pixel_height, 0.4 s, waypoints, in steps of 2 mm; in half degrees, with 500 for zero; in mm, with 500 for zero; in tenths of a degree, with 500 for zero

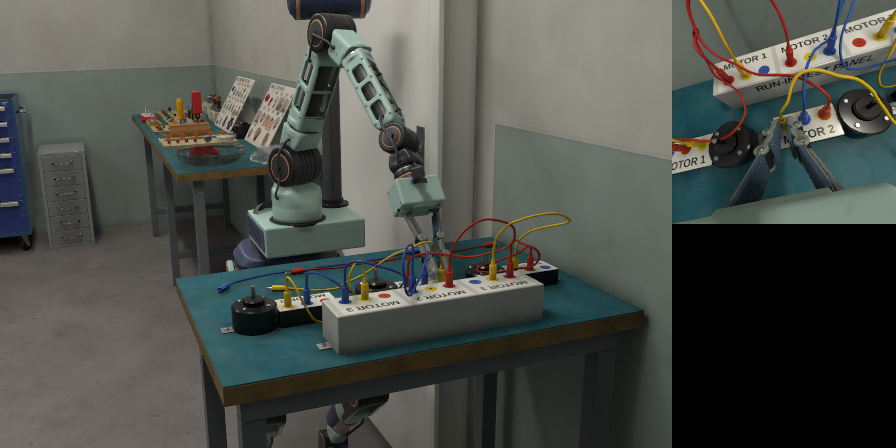R 185 449 1333, 21 78 -59, -94 0 -34, 11. Base. Camera 1333, -1 26 97, 100 2 0

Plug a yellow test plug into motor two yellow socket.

R436264443501500500510 B500500500
